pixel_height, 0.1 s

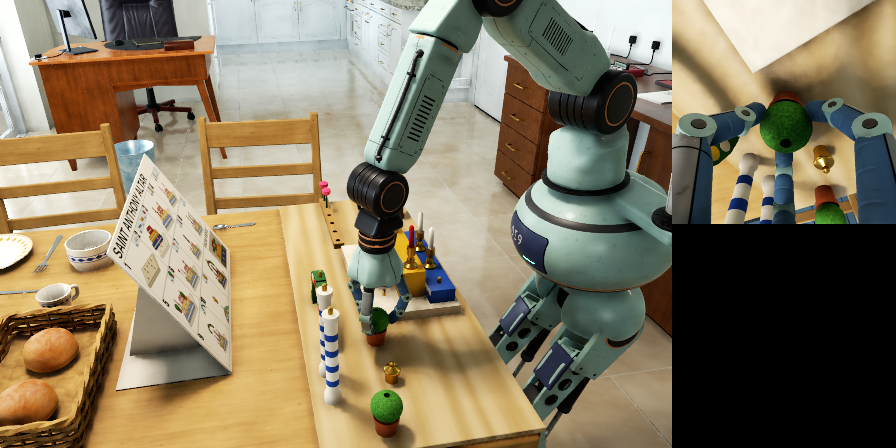R 56 599 766, 0 100 0, 64 0 -77, 40, tips 0 -26 147, 26 14 146, -24 14 146. Base. Camera 663, -1 47 88, 100 2 0

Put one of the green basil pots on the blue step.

R374302096500500500485t500505498i493496498m507496498
